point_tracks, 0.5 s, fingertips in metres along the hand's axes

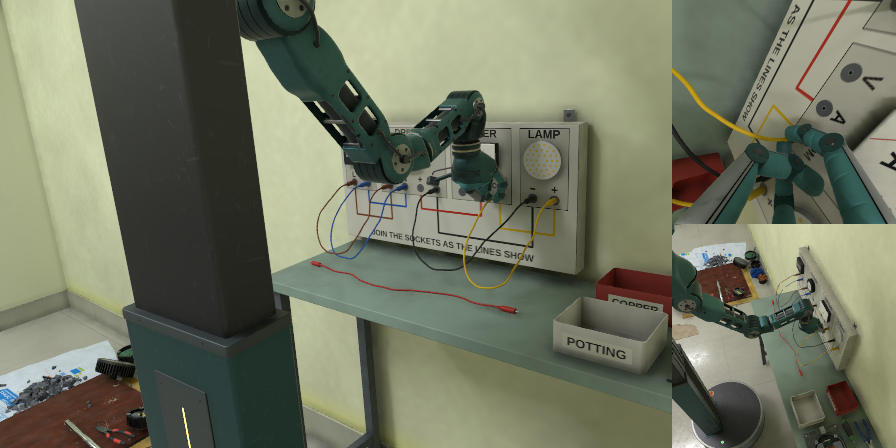R 354 -58 1304, 52 54 66, 45 -83 33, 16, tips 0 29 105, 9 5 152, -9 5 152. Base. Camera 1357, -9 -96 -26
0: (470.4, 165.9, 1.225)
1: (486.8, 204.4, 1.298)
2: (492.5, 191.5, 1.310)
3 thumb: (0.000, 0.029, 0.105)
4 index: (0.009, 0.005, 0.152)
5 middle: (-0.009, 0.005, 0.152)
base: (0.000, 0.000, 0.000)

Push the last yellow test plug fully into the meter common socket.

0: (470.3, 165.9, 1.224)
1: (488.3, 201.1, 1.300)
2: (491.6, 193.4, 1.307)
3 thumb: (0.000, 0.029, 0.106)
4 index: (-0.006, -0.003, 0.145)
5 middle: (0.004, -0.003, 0.146)
